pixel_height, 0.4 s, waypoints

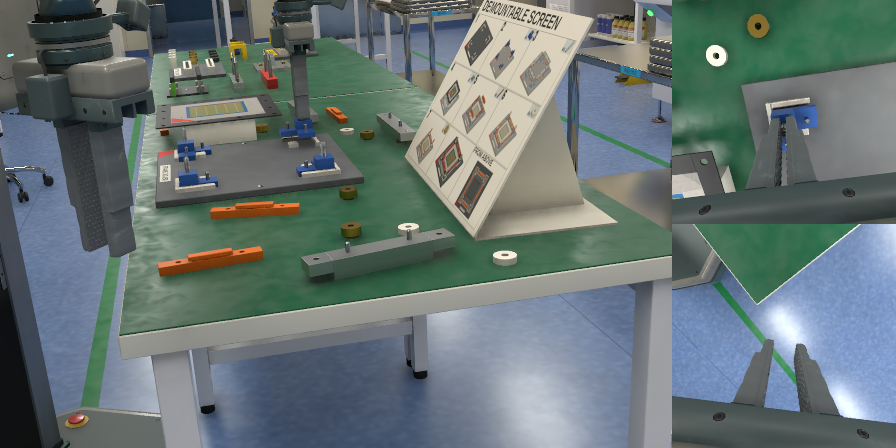R -232 255 733, 0 100 0, 82 0 -57, 26. L -86 313 1548, 0 100 0, 19 0 -98, 6. Base. Camera 385, -2 33 94, 100 7 0

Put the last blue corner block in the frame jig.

R107237130500500500500 L302118057500500500494
